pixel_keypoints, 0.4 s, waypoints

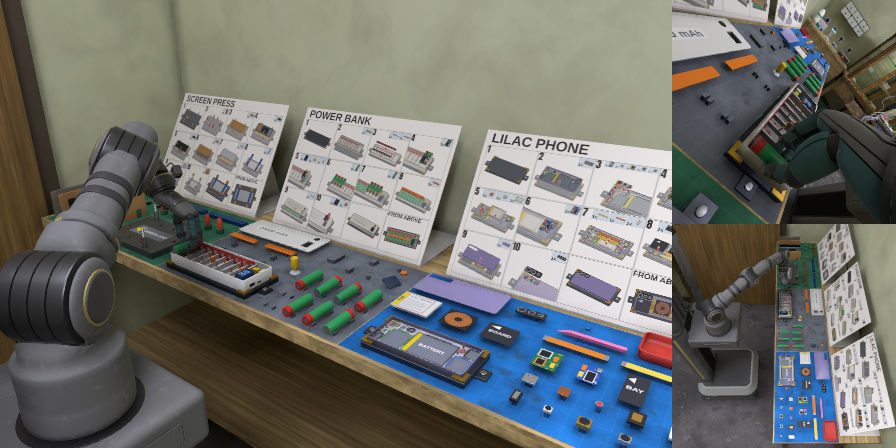R -308 39 1135, 2 93 37, 79 21 -57, 14, tips 13 25 105, 18 51 105, 3 51 105. Base. Camera 494, -2 -93 -37

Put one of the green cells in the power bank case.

R346445499349523498357528501t500499500i500500500m500501500 B500500500
